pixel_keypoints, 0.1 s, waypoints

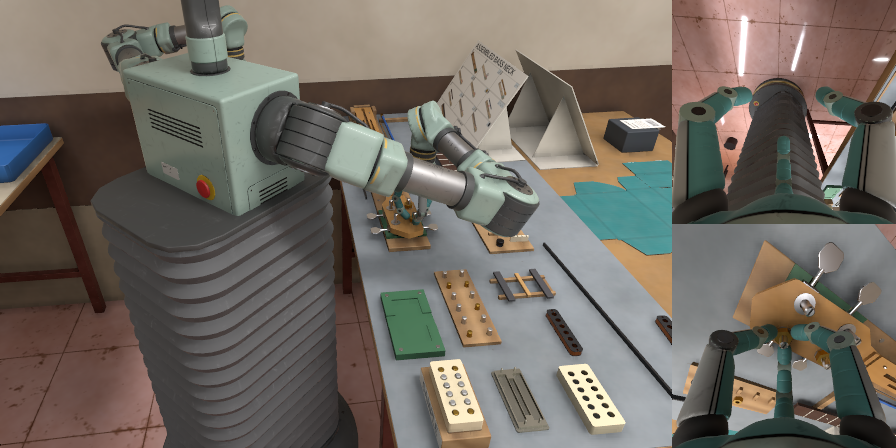R 187 -19 1224, -4 84 54, -13 -54 83, 19, tips 0 -17 145, 15 9 145, -15 9 145. L -272 -320 1458, 3 84 54, 76 -37 53, 80, tips 0 48 147, 42 -24 146, -41 -24 146. Base. Camera 709, -2 -84 -55

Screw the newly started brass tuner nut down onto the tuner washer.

R583420499580494497574479502t500499500i500500500m500500500 L399269500418326498390338502t500500500i500500500m500500500 B499500500
